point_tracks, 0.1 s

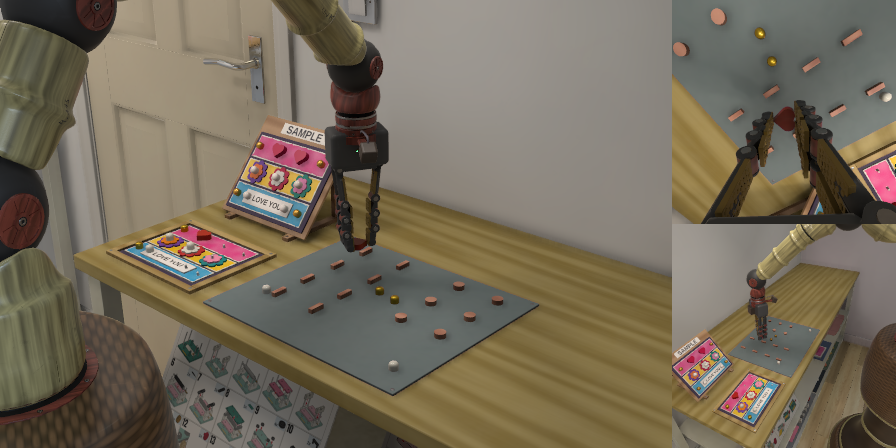R 37 16 1596, 3 92 39, -97 13 -22, 25. Base. Camera 716, -3 -92 -39
0: (356.1, 162.7, 1.549)
1: (371.4, 231.2, 1.601)
2: (344.3, 234.8, 1.591)
base: (0.000, 0.000, 0.000)

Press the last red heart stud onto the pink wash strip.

0: (342.5, 159.5, 1.558)
1: (350.7, 229.0, 1.606)
2: (338.4, 229.7, 1.605)
